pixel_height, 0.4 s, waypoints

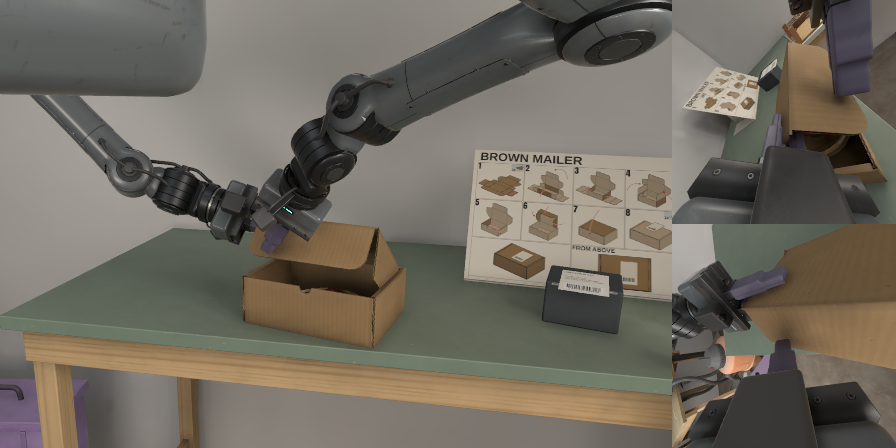R -96 223 821, -39 74 55, 84 53 -10, 0. L -77 226 910, 95 28 -13, -31 77 -56, 9. Base. Camera 376, 0 23 97, 100 -2 0

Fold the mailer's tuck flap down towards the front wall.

R278254126499500499500 L286233146507499497496 B500500500
